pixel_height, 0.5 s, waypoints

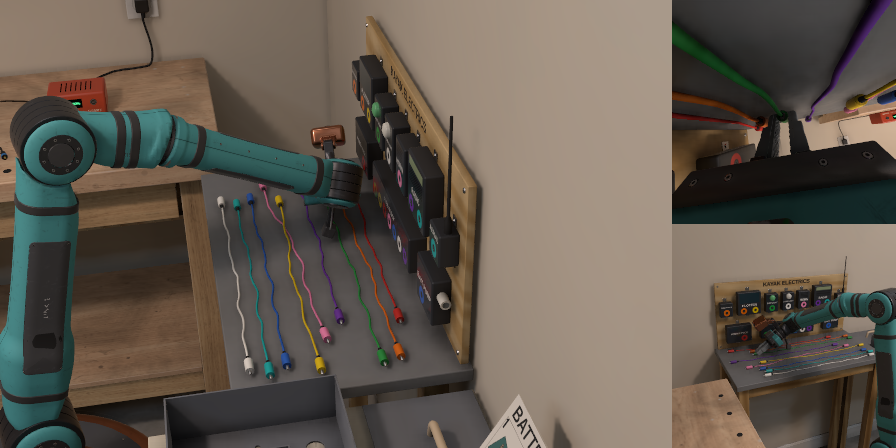R -56 1072 1863, -15 57 80, -98 0 -18, 14. Camera 1088, -2 52 85, 100 3 0

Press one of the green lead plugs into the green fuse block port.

R324180053495507500487
